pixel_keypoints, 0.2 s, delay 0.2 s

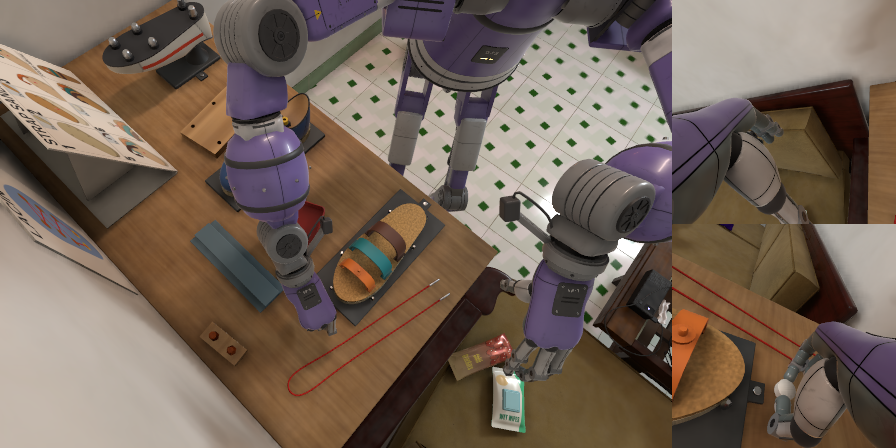R -34 175 781, -5 39 92, 47 82 -32, 9, tips 17 30 106, 18 63 108, 6 44 67, -10 42 59. L 245 143 554, -5 38 92, 8 -92 38, 96, tips 15 12 123, 21 -106 124, 4 -106 125, -13 -107 122. Base. Camera 814, 5 -38 -92

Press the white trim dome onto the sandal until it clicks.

R524546461513569465521581469t500501499i501496498m500500500r500500501 L721627500 B500500500
